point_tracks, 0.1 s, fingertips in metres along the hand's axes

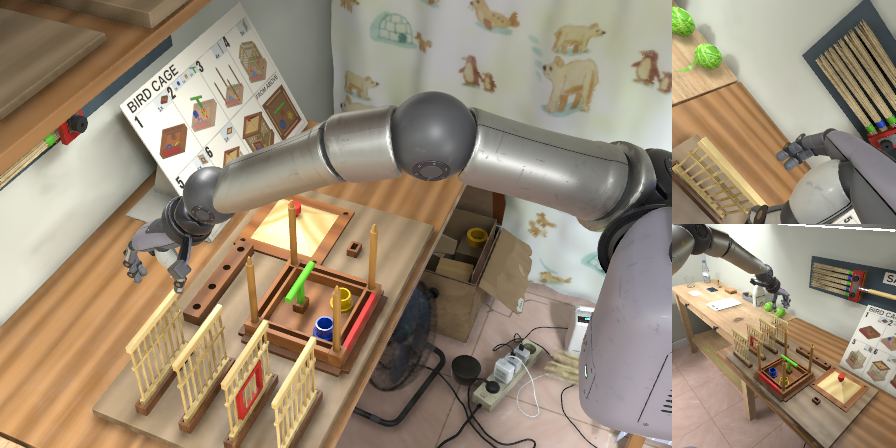R -244 77 1097, 0 74 67, -91 -27 30, 50, tips 13 10 104, 20 72 105, 5 73 105, -8 34 55. Base. Camera 1019, 0 -74 -67
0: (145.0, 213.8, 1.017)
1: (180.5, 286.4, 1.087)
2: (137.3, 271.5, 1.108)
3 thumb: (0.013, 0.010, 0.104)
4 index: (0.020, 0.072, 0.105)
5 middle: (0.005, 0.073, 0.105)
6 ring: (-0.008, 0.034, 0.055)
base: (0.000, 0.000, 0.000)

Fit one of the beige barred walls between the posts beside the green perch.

0: (134.3, 251.1, 1.041)
1: (163.1, 317.5, 1.114)
2: (133.7, 306.9, 1.129)
3 thumb: (0.013, 0.020, 0.104)
4 index: (0.020, 0.060, 0.105)
5 middle: (0.005, 0.061, 0.105)
6 ring: (-0.008, 0.033, 0.055)
